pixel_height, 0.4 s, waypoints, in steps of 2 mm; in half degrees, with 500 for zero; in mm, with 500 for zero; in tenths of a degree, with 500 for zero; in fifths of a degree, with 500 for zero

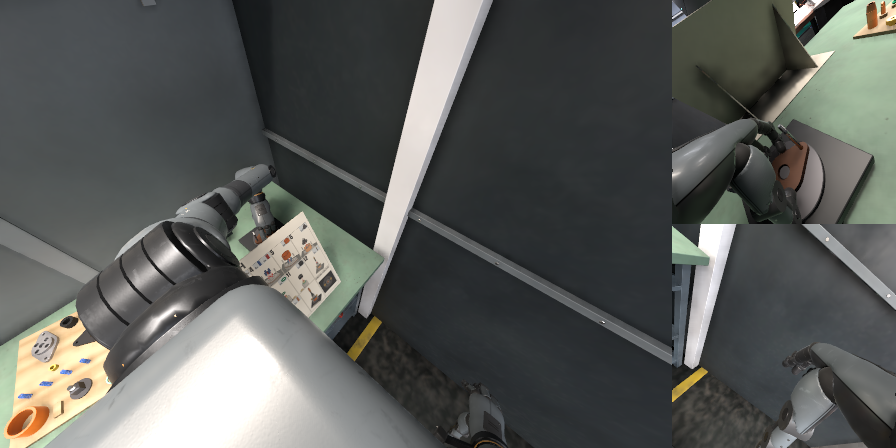R 308 713 -16, 0 100 1, 64 -1 77, 96, tips 17 -13 122, 29 106 123, 6 107 125, -18 107 121. L -275 712 515, -2 100 -1, -49 0 87, 31, tips 16 -14 111, 27 -79 112, 6 -45 64, -14 -43 57. Base. Head 40 52. Camera 1547, 0 78 62, 100 0 0

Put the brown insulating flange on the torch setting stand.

R461409417t500500500i500500500m500500500r500500500 L264230426500500500506t500504504i500496505m500501504r500501503
